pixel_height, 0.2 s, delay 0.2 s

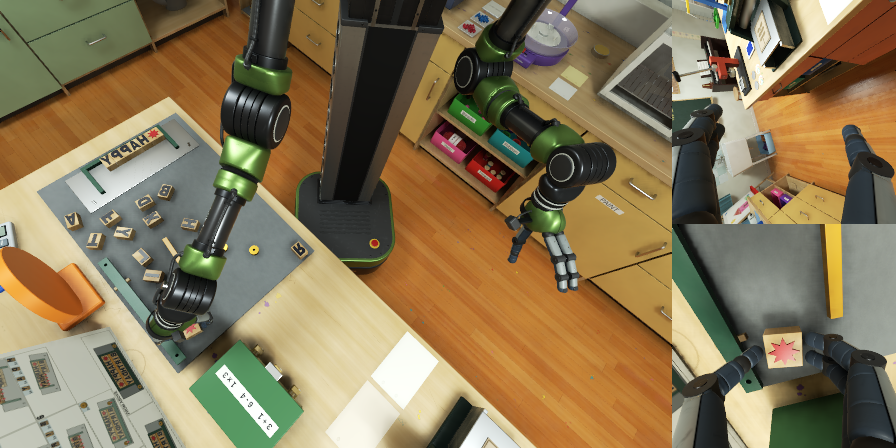R -263 837 91, 0 100 0, 85 0 53, 46, tips 0 -32 145, 12 31 146, -12 31 146. L 495 618 193, 15 62 -77, -11 78 61, 126, tips 0 75 145, 12 -74 147, -12 -74 147. Base. Camera 869, 10 91 41, 99 -10 0

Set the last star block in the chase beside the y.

R189326031500500500493t500504500i500496500m500496500 L536268251500500500500i500500500m500500500 B500500500
